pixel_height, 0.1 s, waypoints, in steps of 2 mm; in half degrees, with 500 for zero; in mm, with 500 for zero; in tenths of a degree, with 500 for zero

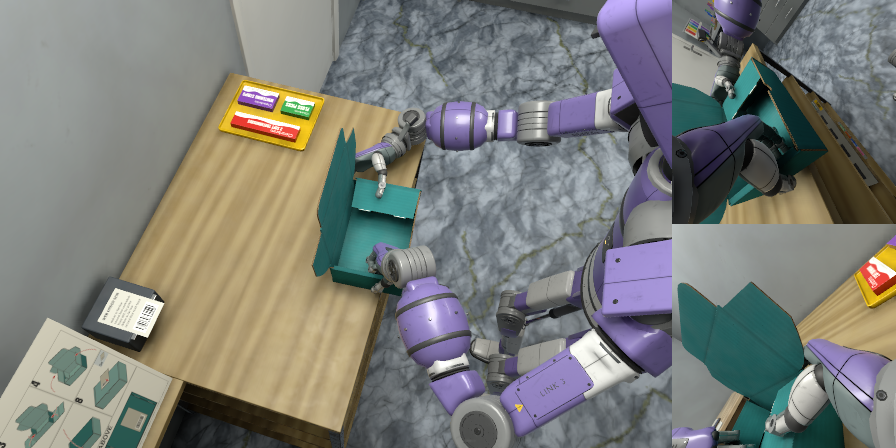R 42 1057 649, -12 7 -99, -99 8 12, 62, tips 15 9 125, 21 86 125, 4 85 125, -13 85 121. L 69 1096 443, -38 90 -22, -8 -26 -96, 34, tips 15 -30 125, 24 -80 126, 7 -78 126, -10 -41 66. Base. Camera 1994, -1 88 47, 100 2 0

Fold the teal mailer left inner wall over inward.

R361193464500500501484t485506498i500499500m500499500r500501500 L375282449510503497492t500494500i500502500m500503499r500500500 B500500501
